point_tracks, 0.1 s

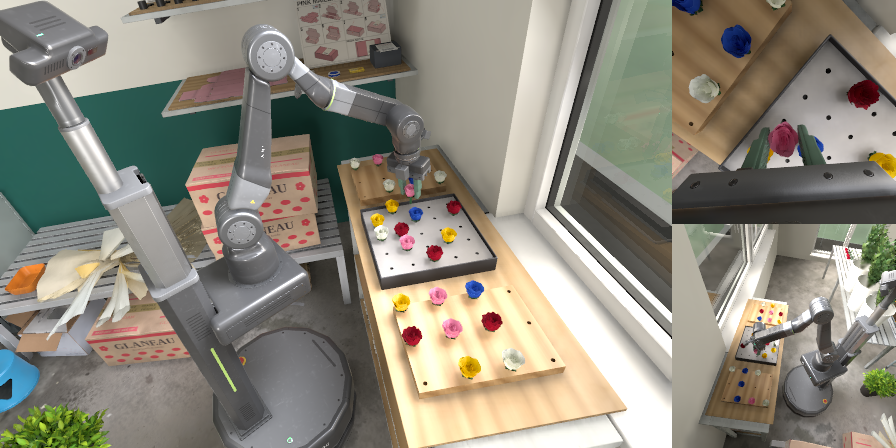R 217 -95 1109, 20 71 68, 78 30 -54, 35. Base. Camera 751, -12 -78 -62
0: (406.4, 156.6, 1.027)
1: (401.0, 188.2, 1.124)
2: (417.7, 192.9, 1.094)
base: (0.000, 0.000, 0.000)

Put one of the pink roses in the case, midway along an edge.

0: (406.4, 158.2, 1.030)
1: (401.2, 189.6, 1.126)
2: (417.4, 194.3, 1.097)
